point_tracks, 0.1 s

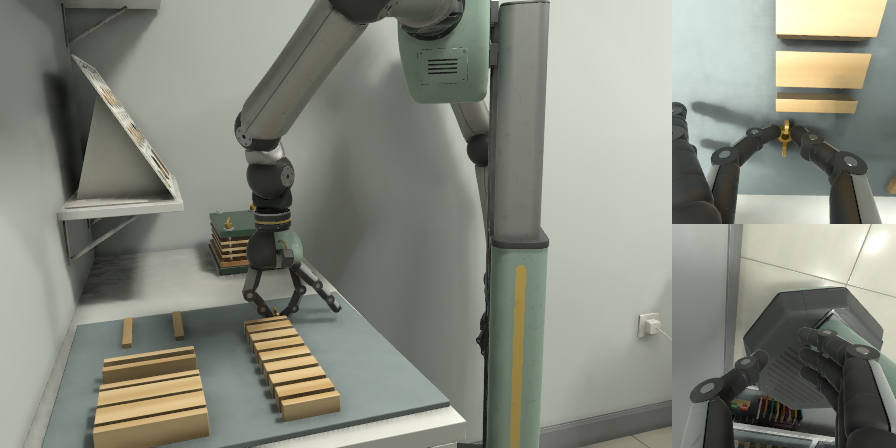R 443 379 1647, 2 98 21, 56 17 -81, 31, tips 0 -25 145, 23 23 146, 0 24 147, -23 23 146. L -99 150 996, 3 98 21, -97 8 -25, 9, tips 0 16 145, 23 -97 134, 0 -11 146, -23 -97 134. Base. Camera 1236, -3 -98 -21
0: (495.4, 318.1, 1.622)
1: (486.6, 355.4, 1.668)
2: (500.9, 361.9, 1.626)
3: (0.000, -0.025, 0.145)
4: (0.023, 0.023, 0.146)
5: (0.000, 0.024, 0.147)
6: (-0.023, 0.023, 0.146)
10: (273.0, 242.6, 0.971)
11: (268.0, 312.5, 0.993)
12: (284.8, 310.5, 1.000)
13: (0.000, 0.016, 0.145)
14: (0.023, -0.097, 0.134)
15: (0.000, -0.011, 0.146)
16: (-0.023, -0.097, 0.134)
base: (0.000, 0.000, 0.000)

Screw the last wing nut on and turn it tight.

0: (495.4, 318.1, 1.622)
1: (486.7, 355.5, 1.668)
2: (500.8, 361.8, 1.627)
3: (0.000, -0.026, 0.145)
4: (0.023, 0.023, 0.147)
5: (0.000, 0.023, 0.146)
6: (-0.023, 0.024, 0.146)
10: (273.3, 239.1, 0.969)
11: (271.3, 308.9, 0.992)
12: (283.0, 307.5, 0.997)
13: (0.000, 0.003, 0.140)
14: (0.023, -0.090, 0.139)
15: (0.000, 0.006, 0.138)
16: (-0.023, -0.091, 0.139)
base: (0.000, 0.000, 0.001)
